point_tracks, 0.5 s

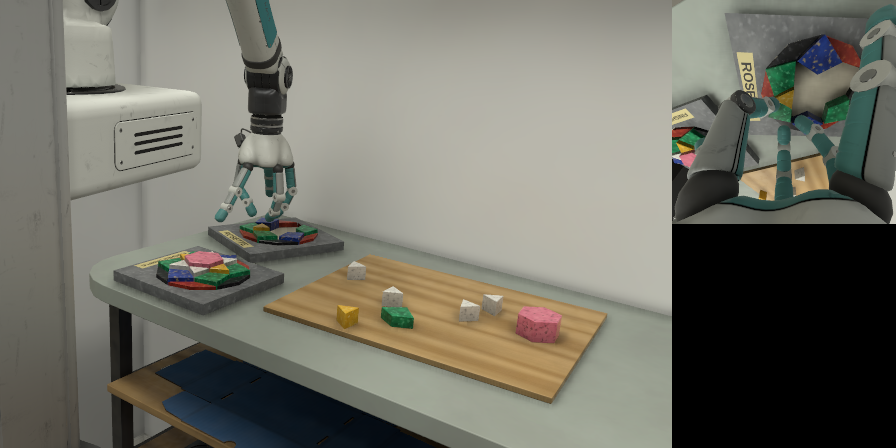R -137 -25 1314, -6 96 27, 95 15 -29, 29, tips 0 -22 147, 108 -35 134, 13 18 147, -13 18 147, -107 -35 134. Base. Camera 416, 7 -96 -27
0: (264.9, 147.0, 1.281)
1: (250.9, 208.2, 1.321)
2: (274.5, 211.8, 1.307)
3: (0.000, -0.022, 0.147)
4: (0.108, -0.035, 0.134)
5: (0.013, 0.018, 0.147)
6: (-0.013, 0.018, 0.147)
7: (-0.107, -0.035, 0.134)
base: (0.000, 0.000, 0.000)

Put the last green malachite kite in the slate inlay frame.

0: (297.6, 150.5, 1.187)
1: (276.2, 217.2, 1.219)
2: (312.3, 219.2, 1.221)
3: (0.000, -0.029, 0.147)
4: (0.112, -0.037, 0.129)
5: (0.018, 0.024, 0.146)
6: (-0.018, 0.024, 0.146)
7: (-0.113, -0.036, 0.129)
